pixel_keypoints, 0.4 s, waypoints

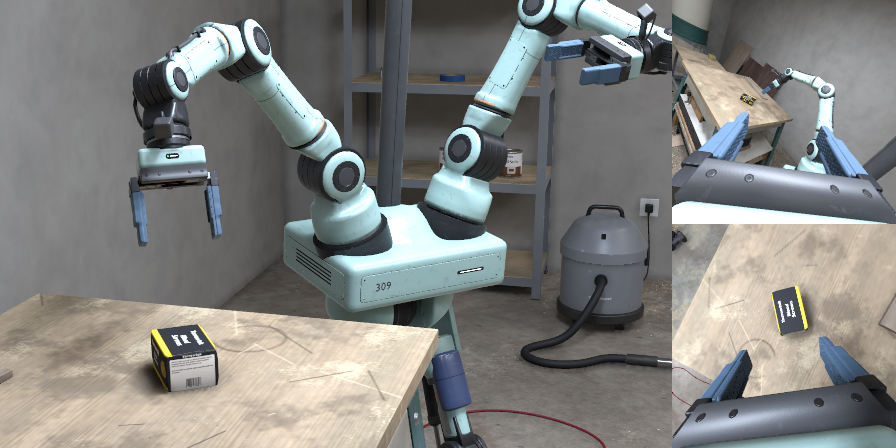R -223 13 1412, 15 97 -19, -95 9 -30, 94. L 406 -278 1722, -91 18 -38, -42 -52 75, 94. Camera 535, -1 -97 -25

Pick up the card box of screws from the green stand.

R331492456382611464301627458 L785249500
